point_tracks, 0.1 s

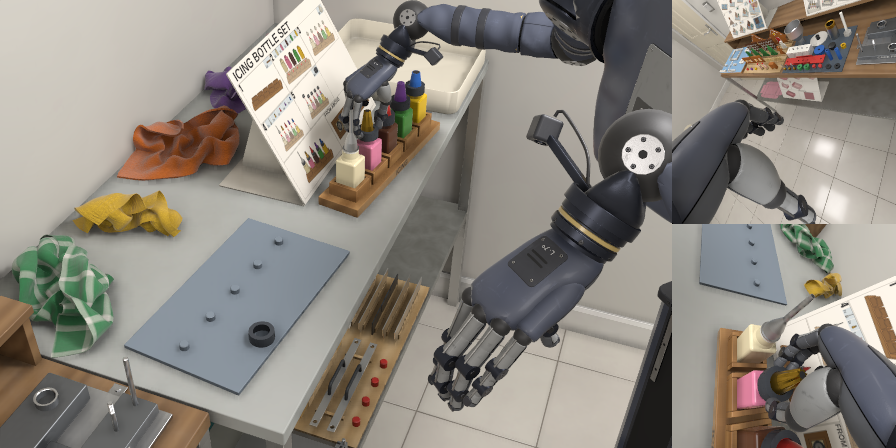R 62 -191 1655, 1 78 62, -87 31 -39, 34, tips 14 22 124, 25 71 125, 6 71 125, -9 40 59, -21 40 53. L 145 120 757, 0 79 62, 90 -27 34, 96, tips 15 12 123, 21 -106 124, 4 -106 125, -13 -107 122, -28 -104 102. Camera 997, 0 -79 -62
0: (367.7, 71.5, 1.581)
1: (378.3, 122.4, 1.666)
2: (354.9, 129.8, 1.645)
3: (0.014, 0.022, 0.124)
4: (0.025, 0.071, 0.125)
5: (0.006, 0.071, 0.125)
6: (-0.009, 0.040, 0.059)
7: (-0.021, 0.040, 0.053)
10: (513.0, 253.8, 0.683)
11: (548.2, 335.4, 0.777)
12: (440.8, 377.1, 0.737)
13: (0.015, 0.012, 0.123)
14: (0.021, -0.106, 0.124)
15: (0.004, -0.106, 0.125)
16: (-0.013, -0.107, 0.122)
17: (-0.028, -0.104, 0.102)

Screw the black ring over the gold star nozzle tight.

0: (368.0, 71.8, 1.582)
1: (376.9, 125.8, 1.658)
2: (357.2, 127.0, 1.655)
3: (0.017, 0.042, 0.118)
4: (0.023, 0.060, 0.123)
5: (0.006, 0.060, 0.121)
6: (-0.010, 0.041, 0.057)
7: (-0.021, 0.041, 0.052)
10: (512.6, 253.7, 0.684)
11: (547.7, 335.2, 0.777)
12: (440.4, 377.0, 0.737)
